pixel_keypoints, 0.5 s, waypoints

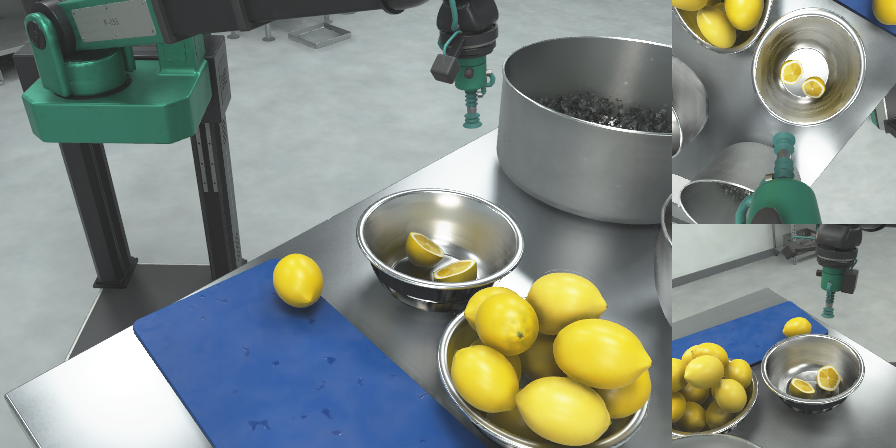R 179 -130 825, 15 85 50, -96 0 28, 40. Camera 618, 0 -81 -58

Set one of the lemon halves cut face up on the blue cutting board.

R573379628619492564586500593
